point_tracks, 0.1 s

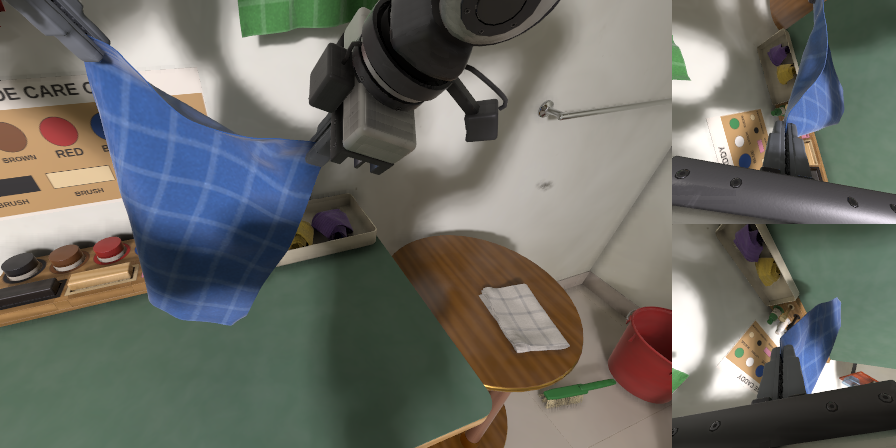R -18 -76 337, -47 28 84, -2 95 -32, 2. L -209 -153 270, 20 35 92, -22 93 -30, 2. Base. Head -10 37. Camera 1265, 0 -80 -60
0: (387.6, 73.2, 0.236)
1: (318.2, 140.7, 0.340)
2: (317.4, 159.2, 0.333)
10: (-135.6, -170.5, 0.160)
11: (78.7, 49.6, 0.267)
12: (90.5, 29.7, 0.274)
base: (0.000, 0.000, 0.000)
head: (-0.173, 0.645)

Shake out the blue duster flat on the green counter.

0: (393.9, 47.9, 0.228)
1: (326.7, 126.7, 0.335)
2: (327.6, 146.4, 0.328)
10: (-150.5, -158.1, 0.158)
11: (80.6, 56.1, 0.264)
12: (90.6, 34.5, 0.271)
head: (-0.173, 0.643)
